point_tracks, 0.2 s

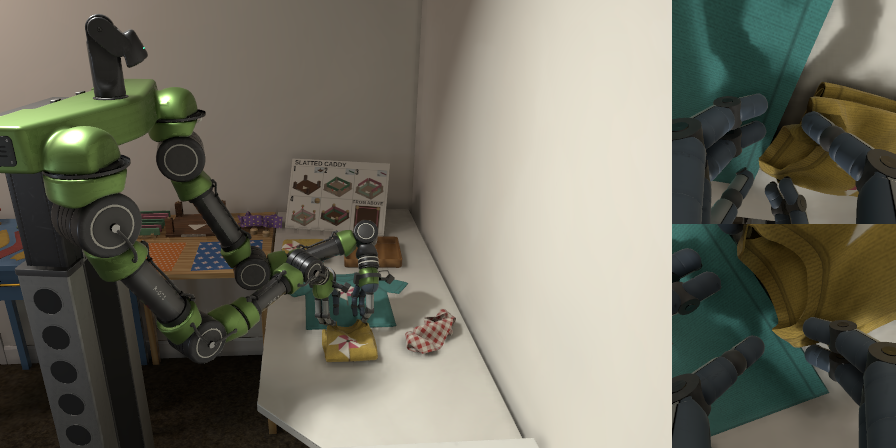R -11 268 1621, 21 86 46, -40 50 -77, 29, tips 0 -24 146, 12 22 147, -12 23 147. L 75 267 1635, -15 94 30, 30 33 -89, 26, tips 0 22 146, 12 -21 147, -12 -21 147. Base. Camera 914, 0 -92 -38
0: (322.5, 281.3, 1.566)
1: (334.7, 309.6, 1.640)
2: (327.9, 320.2, 1.602)
3: (0.000, -0.024, 0.146)
4: (0.012, 0.022, 0.147)
5: (-0.012, 0.023, 0.147)
10: (367.2, 276.5, 1.599)
11: (363.2, 317.5, 1.614)
12: (357.9, 310.0, 1.655)
13: (0.000, 0.022, 0.146)
14: (0.012, -0.021, 0.147)
15: (-0.012, -0.021, 0.147)
base: (0.000, 0.000, 0.000)

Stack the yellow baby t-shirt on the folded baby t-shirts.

0: (322.1, 279.6, 1.578)
1: (334.3, 307.7, 1.652)
2: (327.5, 318.2, 1.614)
3: (0.000, -0.023, 0.146)
4: (0.012, 0.023, 0.147)
5: (-0.012, 0.022, 0.147)
10: (366.5, 274.7, 1.611)
11: (362.6, 315.4, 1.627)
12: (357.3, 307.9, 1.668)
14: (0.012, -0.021, 0.146)
